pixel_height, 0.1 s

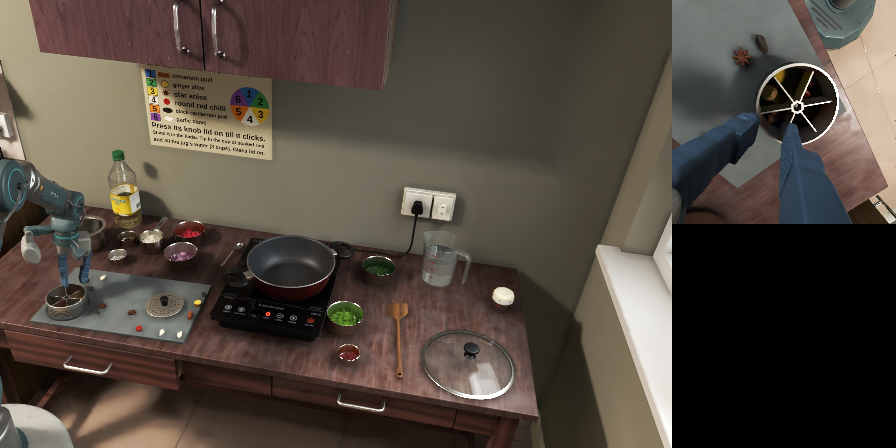R -703 1062 1292, -13 99 -8, -86 -15 -49, 29. Base. Camera 1142, 3 54 84, 100 -5 0

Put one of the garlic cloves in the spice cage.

R076270088500472500500
